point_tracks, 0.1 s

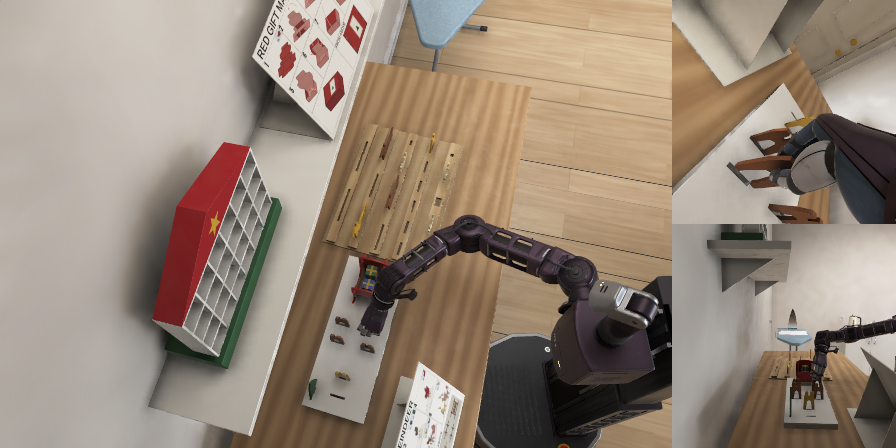R 107 302 1725, -17 34 92, -28 88 -38, 1, tips 12 33 105, 17 47 105, 4 46 105, -10 58 103, -23 59 92. Base. Camera 1794, -8 -42 -90
0: (381.4, 317.7, 1.615)
1: (372.4, 322.2, 1.730)
2: (370.5, 329.1, 1.721)
3: (0.012, 0.033, 0.105)
4: (0.017, 0.047, 0.105)
5: (0.004, 0.046, 0.105)
6: (-0.010, 0.058, 0.103)
7: (-0.023, 0.059, 0.092)
base: (0.000, 0.000, 0.000)

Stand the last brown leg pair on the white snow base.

0: (382.0, 317.7, 1.621)
1: (372.6, 323.3, 1.735)
2: (371.1, 329.7, 1.727)
3: (0.012, 0.045, 0.100)
4: (0.016, 0.041, 0.103)
5: (0.004, 0.042, 0.103)
6: (-0.010, 0.059, 0.103)
7: (-0.023, 0.060, 0.092)
